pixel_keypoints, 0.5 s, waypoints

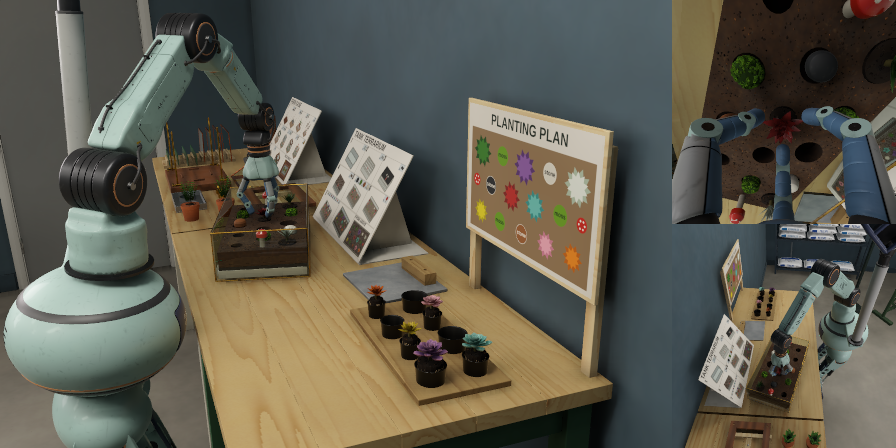R -196 -41 1806, 4 95 32, 100 -4 -3, 50, tips 0 -33 146, 28 15 146, -29 15 146. Base. Camera 626, -4 -95 -32

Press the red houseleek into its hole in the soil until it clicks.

R428394478421461479443460478t500501501i500501500m501501500 B500500500
